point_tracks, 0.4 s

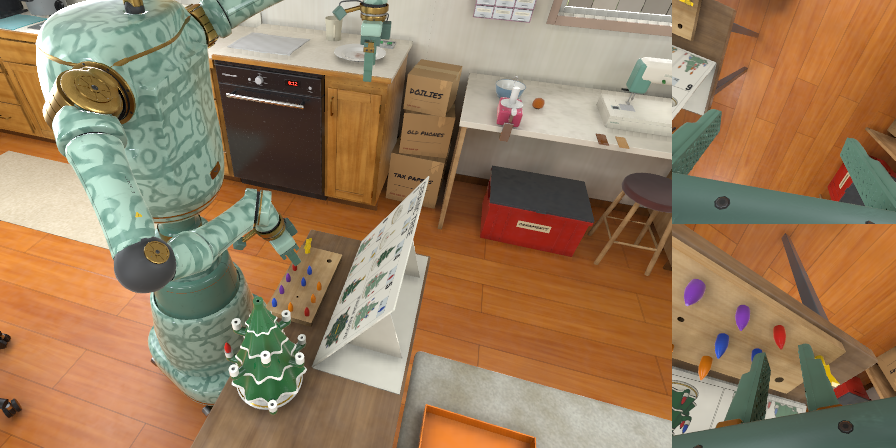R -112 82 1066, 29 57 77, -54 -56 62, 27. L 88 -408 1086, -2 76 65, 15 -64 75, 110. Base. Camera 824, 2 -76 -65
0: (272.3, 229.0, 0.974)
1: (295.9, 260.9, 1.051)
2: (287.1, 249.5, 1.081)
10: (372.3, 17.3, 1.008)
11: (370.7, 58.4, 1.135)
12: (366.3, 76.3, 1.037)
base: (0.000, 0.000, 0.000)

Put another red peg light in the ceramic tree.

0: (275.8, 237.9, 0.994)
1: (298.7, 268.5, 1.071)
2: (290.0, 257.2, 1.101)
10: (372.2, 17.3, 1.008)
11: (370.6, 58.4, 1.135)
12: (366.3, 76.3, 1.037)
